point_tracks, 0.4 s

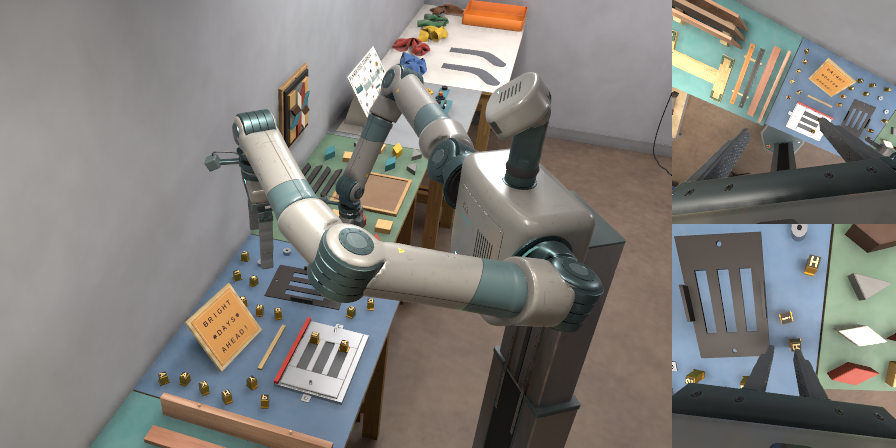R 35 104 2123, -3 82 57, 42 -51 76, 36. L -156 39 1362, -3 82 57, -26 -56 79, 128. Base. Camera 1359, 3 -82 -57
0: (347.3, 224.7, 2.055)
1: (342.2, 259.8, 2.102)
2: (349.2, 250.4, 2.144)
10: (257.7, 192.6, 1.294)
11: (254.1, 221.8, 1.421)
12: (266.4, 263.1, 1.304)
base: (0.000, 0.000, 0.000)

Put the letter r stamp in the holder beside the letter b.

0: (349.0, 220.9, 2.078)
1: (345.9, 256.2, 2.124)
2: (349.1, 246.1, 2.169)
10: (257.7, 192.6, 1.294)
11: (254.1, 221.7, 1.421)
12: (266.4, 263.0, 1.304)
